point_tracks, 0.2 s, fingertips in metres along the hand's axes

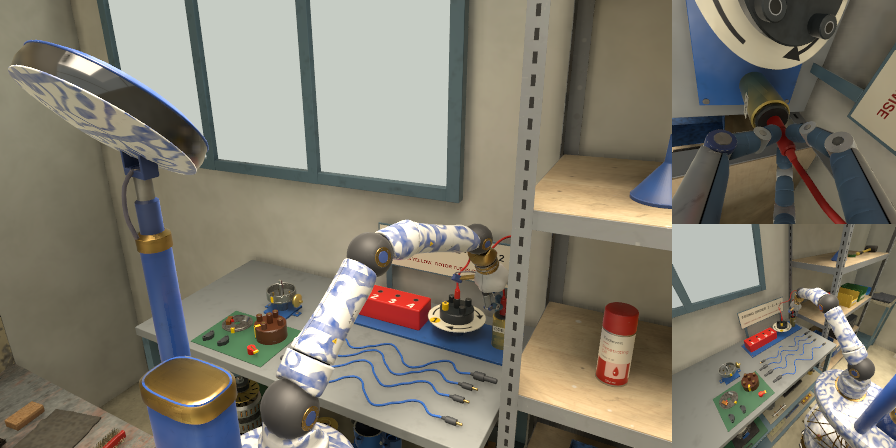R 445 210 1452, 42 69 58, 64 -68 35, 10, tips 0 -12 144, 10 5 145, -14 9 146. Base. Camera 879, -5 -93 -36
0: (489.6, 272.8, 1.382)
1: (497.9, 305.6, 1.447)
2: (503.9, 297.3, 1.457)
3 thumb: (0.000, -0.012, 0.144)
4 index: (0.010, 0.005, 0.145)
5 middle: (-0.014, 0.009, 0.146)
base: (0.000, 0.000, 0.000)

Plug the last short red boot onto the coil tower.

0: (489.4, 272.5, 1.381)
1: (498.7, 303.9, 1.447)
2: (502.7, 298.4, 1.454)
3 thumb: (0.000, -0.005, 0.140)
4 index: (-0.004, -0.001, 0.137)
5 middle: (0.001, 0.002, 0.137)
